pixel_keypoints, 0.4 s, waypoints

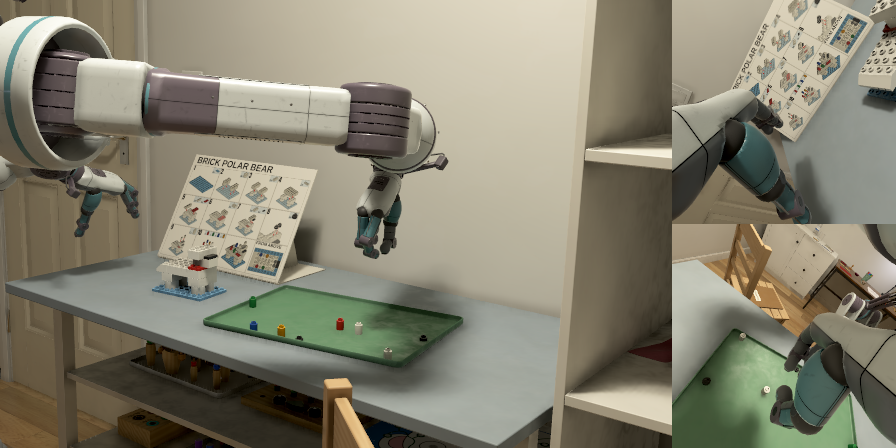R 84 65 1734, -3 98 20, -52 16 -84, 13, tips 24 34 133, 26 80 135, 8 54 92. L -551 -9 2091, -13 76 64, -76 34 -56, 119, tips 22 14 152, 30 -130 154, 6 -130 154. Camera 567, 3 -98 -20

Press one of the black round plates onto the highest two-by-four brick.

R576509484577595486569601482t500501501i500501501m500501501 L270435500246509500297480500
